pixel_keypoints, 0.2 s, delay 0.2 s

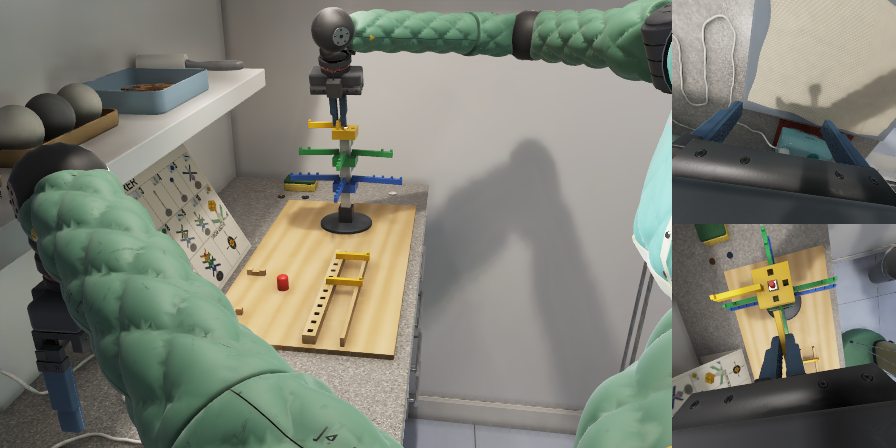R 8 -235 1390, 7 77 63, 99 4 -16, 7. L -243 162 640, 2 92 40, -14 39 -91, 110. Base. Camera 642, -2 -92 -40

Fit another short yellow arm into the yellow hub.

R499269504499342504507343505 L246578500234794500294677500 B500500500
